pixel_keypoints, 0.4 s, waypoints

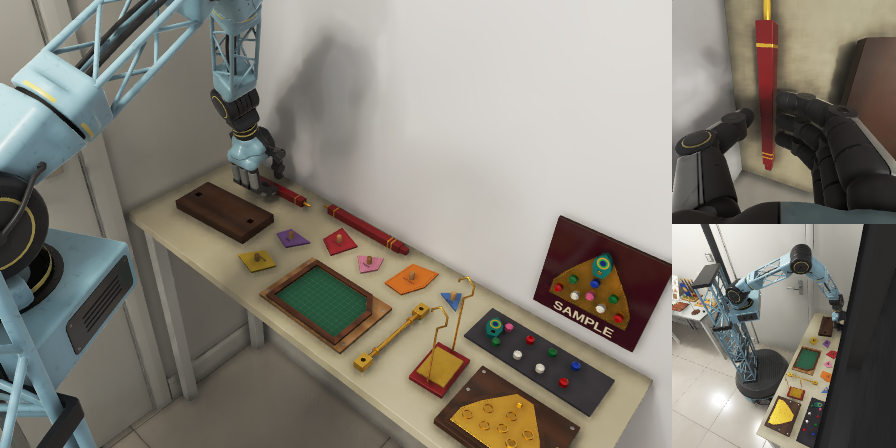R -184 -100 1497, 14 65 75, -61 65 -45, 28, tips 0 -53 176, 30 -2 169, 0 -2 169, -30 -2 169. Camera 1635, 1 -79 -61

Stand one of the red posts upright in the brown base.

R417400510434443509424457511t500499500i500500500m500500500r500500500
